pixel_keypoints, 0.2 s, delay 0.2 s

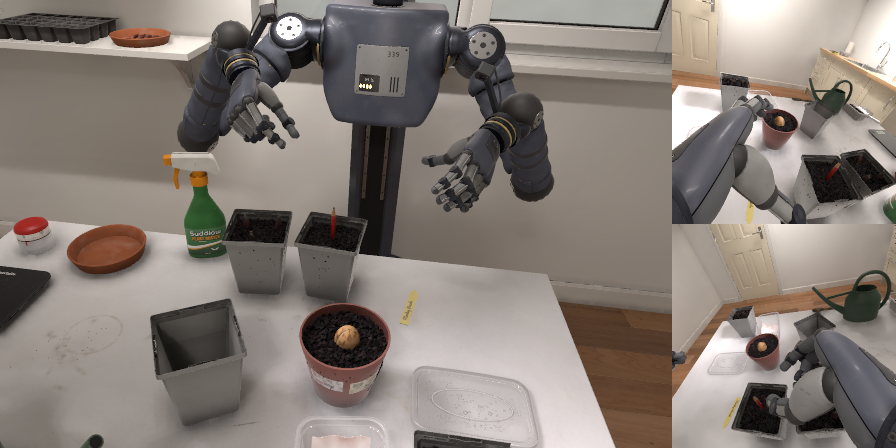R -84 -146 782, 67 73 13, -36 47 -81, 21, tips 15 22 124, 15 71 125, 6 43 74, -10 40 65, -21 39 59. L 147 -75 779, -85 46 27, 6 -41 91, 96, tips 16 36 106, 21 -130 107, 4 -130 108, -13 -131 105, -30 -124 85. Camera 584, 3 -85 -53

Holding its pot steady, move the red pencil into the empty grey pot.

R451329482494413516487430508t500496501i499505501m500500501r500500500l500500499 L607413502551451524545497536t500500500i500500500m500500500r500500500l500499499
